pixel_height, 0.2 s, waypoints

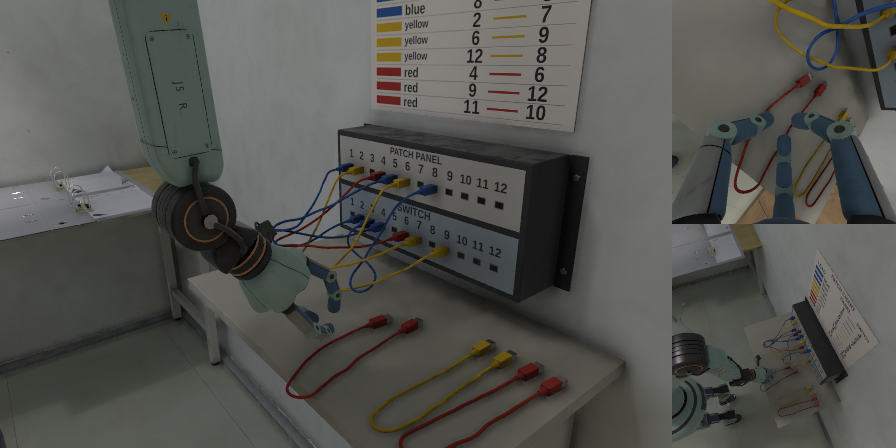R -28 353 606, 53 76 38, 81 -31 -50, 24, tips 0 -22 147, 16 9 146, -16 10 147. Base. Camera 414, -1 34 94, 100 3 0

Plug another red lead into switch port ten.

R358312057505484496498t500503499i500500500m500500500 B500500500
